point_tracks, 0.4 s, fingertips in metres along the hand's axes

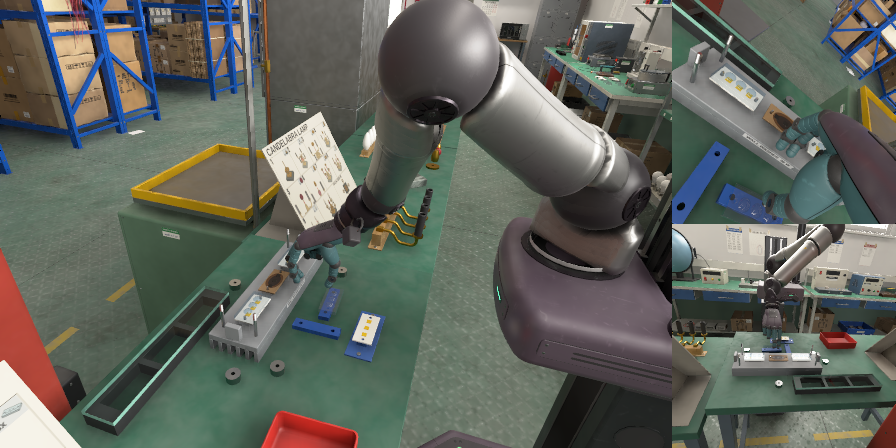R -45 108 795, -7 86 50, -96 -20 21, 48, tips 15 15 124, 24 78 126, 6 78 125, -10 41 62, -22 39 56. Base. Camera 1376, 4 -87 -49
0: (314.8, 225.5, 0.735)
1: (328.4, 281.3, 0.788)
2: (296.3, 273.5, 0.802)
3 thumb: (0.015, 0.015, 0.124)
4 index: (0.024, 0.078, 0.126)
5 middle: (0.006, 0.078, 0.125)
6 ring: (-0.010, 0.041, 0.062)
7 little: (-0.022, 0.039, 0.056)
base: (0.000, 0.000, 0.000)

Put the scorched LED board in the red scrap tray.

0: (274.6, 214.7, 0.742)
1: (290.7, 270.9, 0.794)
2: (260.0, 262.9, 0.810)
3 thumb: (0.015, 0.016, 0.124)
6 ring: (-0.010, 0.041, 0.065)
7 little: (-0.021, 0.039, 0.059)
